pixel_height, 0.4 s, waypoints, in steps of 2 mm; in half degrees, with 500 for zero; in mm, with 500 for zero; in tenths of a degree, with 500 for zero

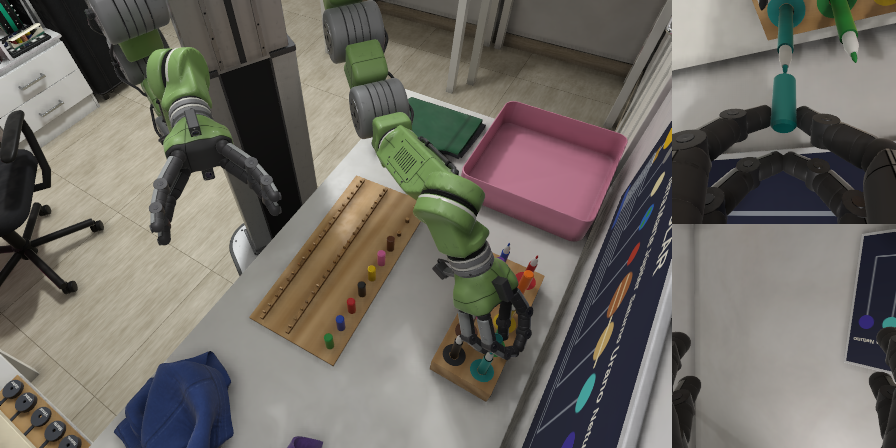R -186 449 363, 33 21 -92, 93 10 35, 126, tips 18 -74 147, 18 74 147, -18 74 147, -18 -74 147. L 210 678 270, 38 81 -45, 76 0 64, 11, tips 18 13 146, 18 -14 146, -18 -6 143, -18 5 143. Base. Camera 1634, -6 80 60, 100 7 0

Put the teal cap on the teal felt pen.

R218213592r500500500 L504344474499500501489t500487495i500517493m500511495r500490495 B500500500
